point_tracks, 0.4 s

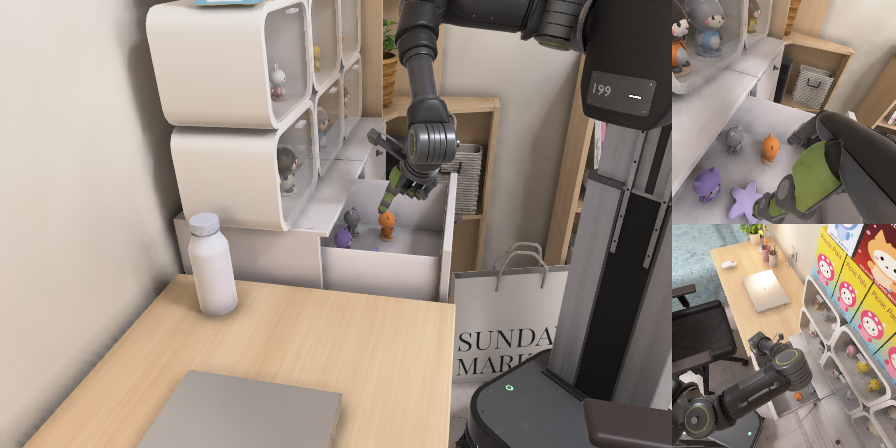R 110 -53 1009, -40 72 57, 40 -42 81, 51, tips 16 5 114, 17 95 111, 7 50 70, -12 47 63, -25 44 58. Camera 1268, -4 -88 -48
0: (420.3, 148.5, 0.941)
1: (384.6, 203.6, 0.980)
2: (395.7, 190.0, 1.038)
3: (0.016, 0.005, 0.114)
4: (0.017, 0.095, 0.111)
5: (0.007, 0.050, 0.070)
6: (-0.012, 0.047, 0.063)
7: (-0.025, 0.044, 0.058)

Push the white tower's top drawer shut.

0: (426.7, 139.4, 0.927)
1: (390.2, 195.6, 0.967)
2: (401.3, 182.0, 1.025)
5: (0.007, 0.050, 0.071)
6: (-0.012, 0.047, 0.064)
7: (-0.025, 0.044, 0.057)
